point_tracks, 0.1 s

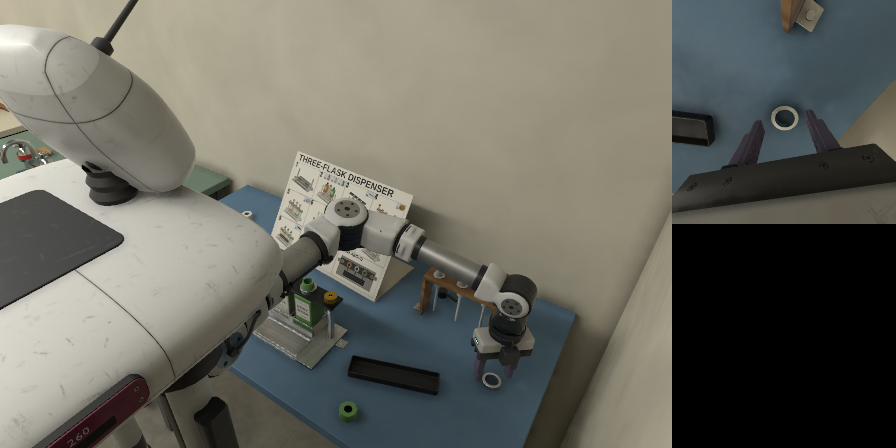R 340 321 983, 0 83 56, 99 -6 8, 58. Base. Camera 852, -1 -83 -56
0: (503.5, 333.0, 0.915)
1: (474.8, 372.9, 0.979)
2: (509.3, 369.9, 0.986)
base: (0.000, 0.000, 0.000)

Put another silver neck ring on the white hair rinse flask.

0: (503.2, 334.1, 0.917)
1: (474.5, 373.8, 0.981)
2: (509.0, 370.8, 0.988)
